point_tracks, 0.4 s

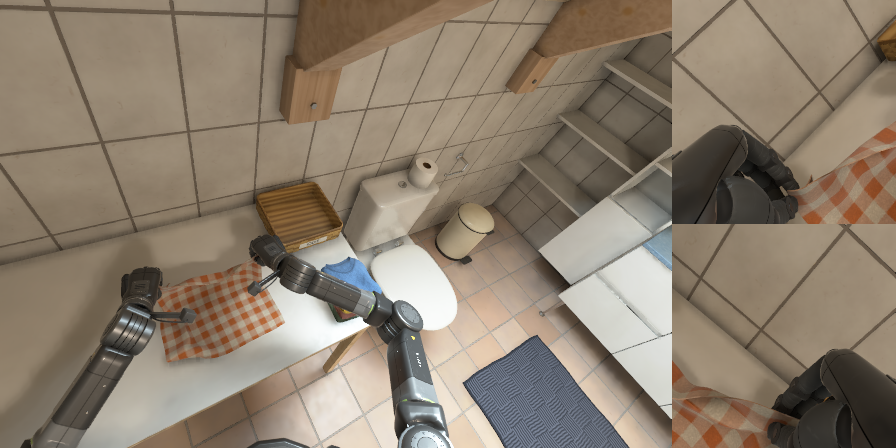R -232 96 965, -42 31 86, -46 -88 9, 0, tips 15 41 124, 21 54 126, 4 48 125, -13 47 122, -27 49 110. L -452 160 835, -32 29 90, 13 96 -26, 0, tips 14 -43 123, 21 -56 126, 4 -52 124, -13 -50 122, -27 -51 109. Base. Camera 994, 23 -60 -76
0: (264.8, 245.7, 0.862)
1: (256.6, 259.0, 0.964)
2: (253.6, 252.9, 0.966)
3: (0.015, 0.041, 0.124)
4: (0.021, 0.054, 0.126)
5: (0.004, 0.048, 0.125)
6: (-0.013, 0.047, 0.122)
7: (-0.027, 0.049, 0.110)
10: (146.0, 280.2, 0.727)
11: (155.3, 290.5, 0.833)
12: (155.4, 282.5, 0.838)
13: (0.014, -0.043, 0.123)
14: (0.021, -0.056, 0.126)
15: (0.004, -0.052, 0.124)
16: (-0.013, -0.050, 0.122)
17: (-0.027, -0.051, 0.109)
base: (0.000, 0.000, 0.000)

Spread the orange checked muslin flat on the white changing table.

0: (275.3, 251.0, 0.810)
1: (264.6, 264.0, 0.912)
2: (261.6, 257.4, 0.913)
3: (0.016, 0.053, 0.119)
4: (0.020, 0.045, 0.123)
5: (0.004, 0.045, 0.124)
6: (-0.013, 0.048, 0.122)
10: (147.0, 287.5, 0.667)
11: (158.1, 296.5, 0.774)
12: (157.3, 287.8, 0.779)
13: (0.016, -0.052, 0.120)
14: (0.021, -0.050, 0.123)
15: (0.004, -0.051, 0.124)
